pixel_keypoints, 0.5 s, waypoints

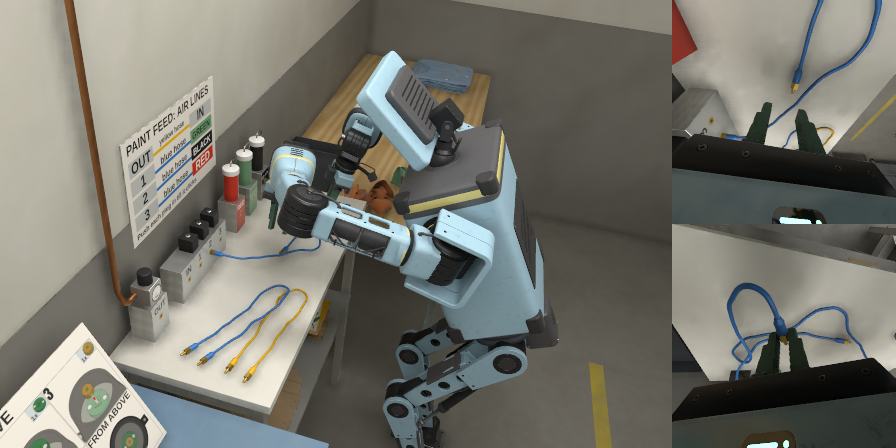R -22 -61 1789, -38 80 46, 13 54 -83, 13. L -158 9 1661, -22 93 29, 90 31 -31, 34. Base. Camera 1059, 8 -82 -57

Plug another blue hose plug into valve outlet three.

R507417500491466497492471503 L457451512457516511440508511 B500500500
